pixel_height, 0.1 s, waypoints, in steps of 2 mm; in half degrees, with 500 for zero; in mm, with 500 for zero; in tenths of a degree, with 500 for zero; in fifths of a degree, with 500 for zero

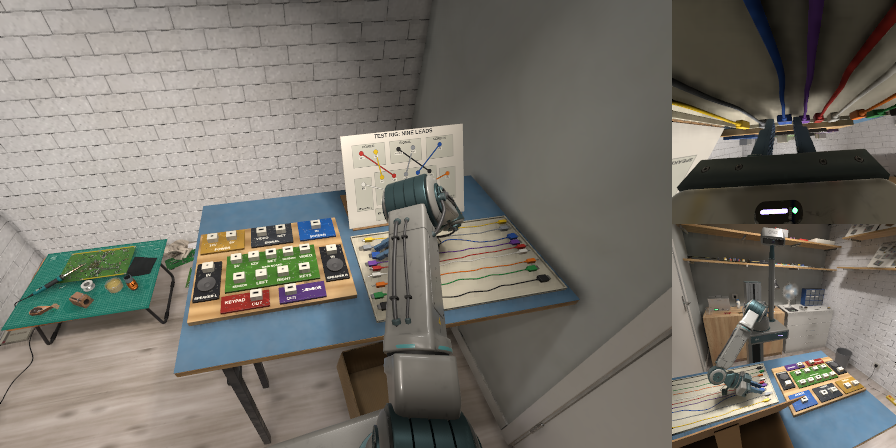R 133 725 657, -81 58 -8, 10 -1 -100, 26. Base. Head -16 43. Camera 1548, 0 68 73, 100 0 0

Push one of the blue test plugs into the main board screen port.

R378252410 B500500500 E501500
